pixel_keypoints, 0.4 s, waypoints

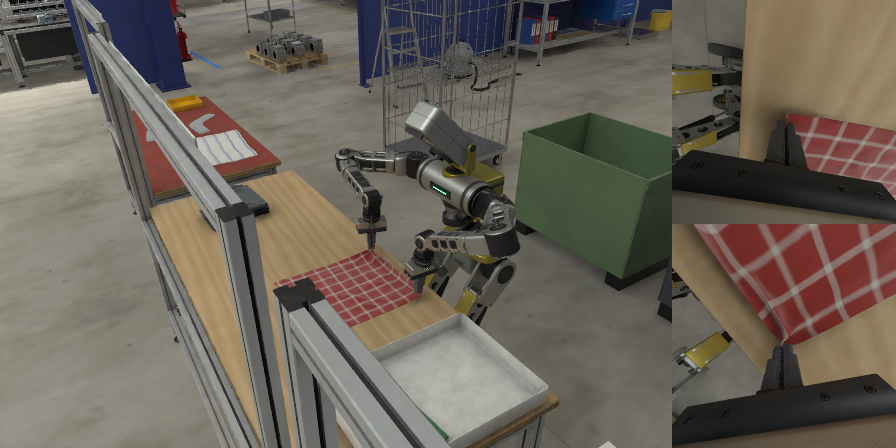R 138 86 2079, 2 87 50, -99 10 -14, 2. L 286 224 1828, -3 82 57, -89 24 -40, 2. Base. Camera 1977, -6 -86 -51

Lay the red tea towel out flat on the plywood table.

R535495503541534503530533505 L586558504577600502587594507
